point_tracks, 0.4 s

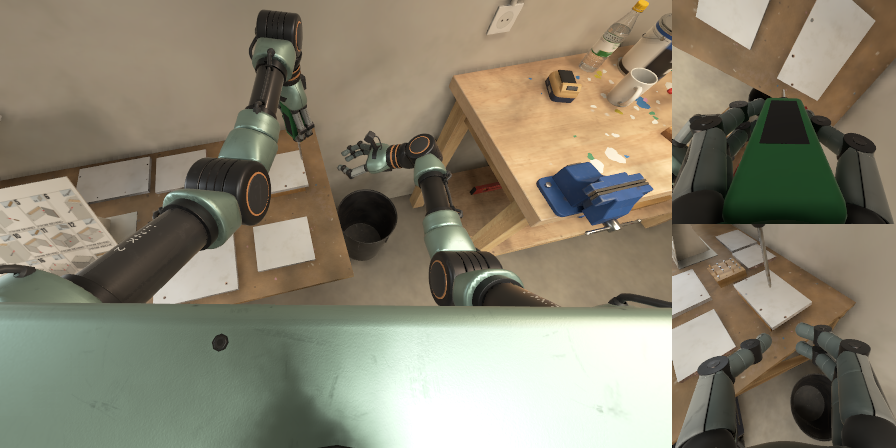R 27 -180 805, -77 -7 63, 39 -84 39, 26, tips 0 -22 146, 12 21 146, -12 21 147. L -105 -248 724, -1 42 91, -64 -70 32, 35, tips 0 26 145, 12 -27 146, -12 -26 146. Base. Camera 830, 0 -42 -91
0: (380.9, 157.0, 0.729)
1: (341.4, 166.6, 0.796)
2: (347.4, 154.6, 0.814)
3: (0.000, -0.022, 0.146)
4: (0.012, 0.021, 0.146)
5: (-0.012, 0.021, 0.147)
10: (288.1, 87.4, 0.615)
11: (288.2, 121.1, 0.732)
12: (300.8, 133.6, 0.715)
13: (0.000, 0.026, 0.145)
14: (0.012, -0.027, 0.146)
15: (-0.012, -0.026, 0.146)
base: (0.000, 0.000, 0.000)

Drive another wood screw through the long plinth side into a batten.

0: (380.8, 157.2, 0.728)
1: (341.3, 166.8, 0.795)
2: (347.3, 154.7, 0.813)
3: (0.000, -0.022, 0.145)
5: (-0.012, 0.021, 0.146)
10: (272.5, 91.2, 0.617)
11: (276.7, 126.6, 0.732)
12: (286.4, 135.1, 0.719)
13: (0.000, -0.017, 0.119)
14: (0.012, 0.008, 0.131)
15: (-0.012, 0.009, 0.131)
